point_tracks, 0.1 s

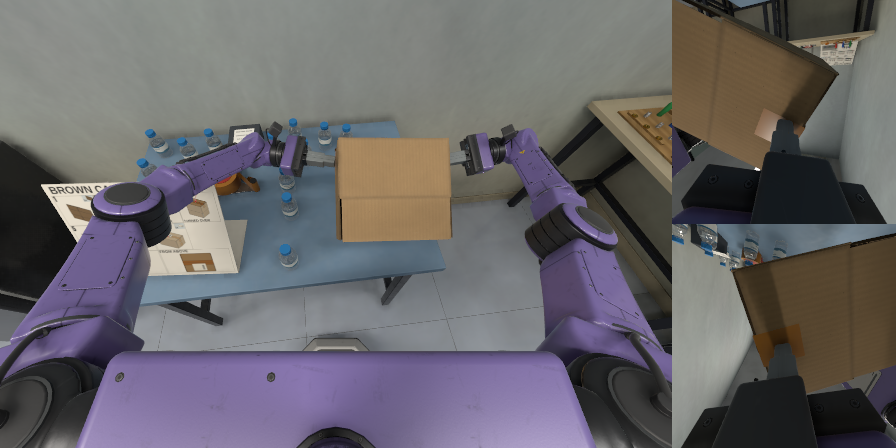R 270 -163 663, -98 18 2, 18 98 -7, 0. L -14 -164 666, 99 15 -6, 16 -95 25, 0. Base. Head 0 60. Camera 758, 0 -50 -87
0: (484.1, 152.1, 0.661)
1: (437.5, 156.8, 0.664)
2: (439.1, 164.2, 0.663)
10: (285.2, 154.1, 0.673)
11: (330.4, 156.9, 0.668)
12: (329.1, 163.7, 0.663)
base: (0.000, 0.000, 0.000)
head: (0.000, 1.050)

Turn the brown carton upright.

0: (482.3, 162.1, 0.673)
1: (436.0, 159.6, 0.679)
2: (437.0, 166.0, 0.672)
10: (287.8, 163.9, 0.677)
11: (332.8, 159.9, 0.680)
12: (332.8, 165.4, 0.670)
